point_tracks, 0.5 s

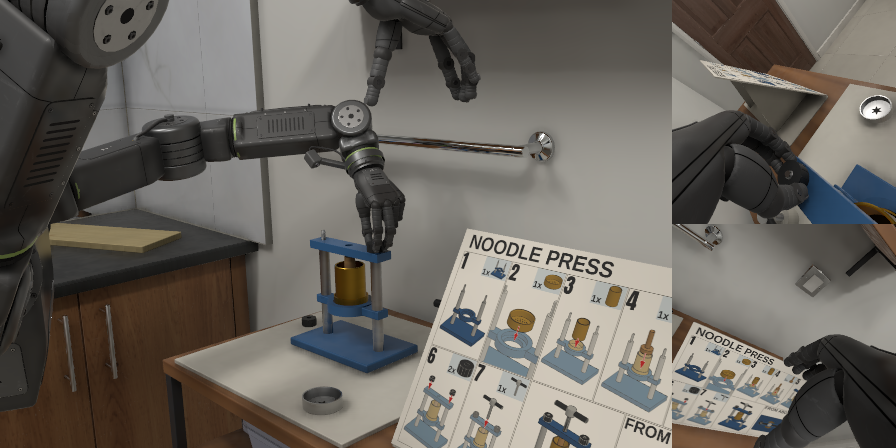R 84 -136 833, 4 98 22, 95 -10 28, 81, tips 13 -10 103, 18 89 104, 3 90 105, -11 90 102, -24 88 86. L 62 29 1265, 5 98 21, -40 -18 90, 19, tips 15 -23 104, 19 -55 105, 4 -54 105, -8 -36 47, -18 -35 43. Base. Camera 515, -4 -97 -22
0: (413.2, -27.4, 0.807)
1: (370.3, 95.6, 0.818)
2: (459.5, 89.9, 0.847)
3: (0.013, -0.010, 0.103)
4: (0.018, 0.089, 0.104)
5: (0.003, 0.090, 0.105)
6: (-0.011, 0.090, 0.102)
7: (-0.024, 0.088, 0.086)
10: (371.7, 166.3, 1.240)
11: (369.0, 239.0, 1.283)
12: (380.0, 243.9, 1.248)
13: (0.015, -0.023, 0.104)
14: (0.019, -0.055, 0.105)
15: (0.004, -0.054, 0.105)
16: (-0.008, -0.036, 0.047)
17: (-0.018, -0.035, 0.043)
base: (0.000, 0.000, 0.000)

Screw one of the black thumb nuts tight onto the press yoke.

0: (413.1, -27.6, 0.806)
1: (370.1, 95.5, 0.818)
2: (459.4, 89.9, 0.846)
10: (371.9, 166.4, 1.239)
11: (372.0, 239.8, 1.276)
12: (376.7, 243.0, 1.254)
13: (0.008, -0.048, 0.094)
14: (0.018, -0.041, 0.100)
15: (0.005, -0.043, 0.100)
16: (-0.009, -0.036, 0.047)
17: (-0.018, -0.034, 0.043)
